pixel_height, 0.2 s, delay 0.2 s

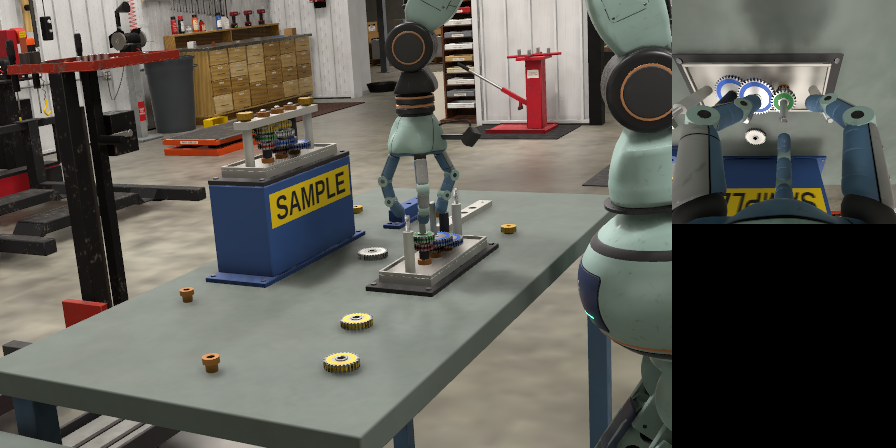R 106 330 1436, -1 100 0, -86 -1 -50, 57, tips 0 -37 146, 31 18 147, -31 18 146. Base. Camera 438, -2 23 97, 100 8 0

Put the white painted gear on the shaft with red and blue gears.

R404190132500493500509t500496501i504503500m496503500 B500500500
